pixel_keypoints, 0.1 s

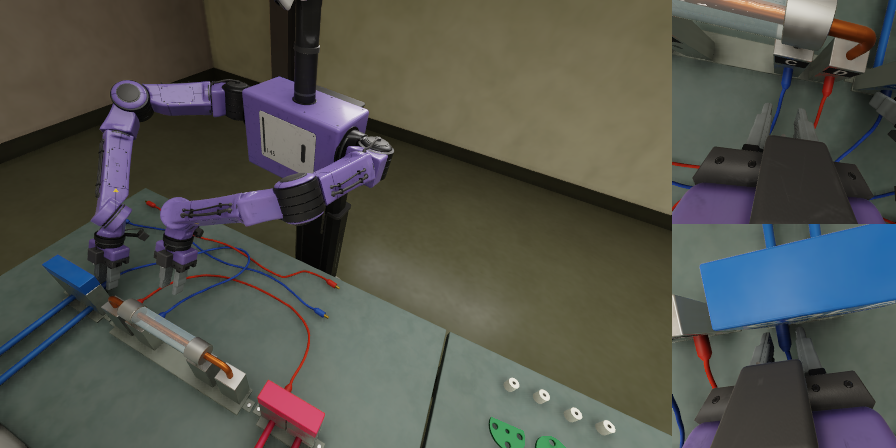R -660 164 876, -30 90 30, -90 -37 24, 34. L -444 166 822, -30 90 32, -90 -38 24, 34. Base. Camera 876, 12 -71 -70

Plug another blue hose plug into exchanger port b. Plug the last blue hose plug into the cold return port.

R275514492279575493266563493 L348533507334586504351596507 B500500500
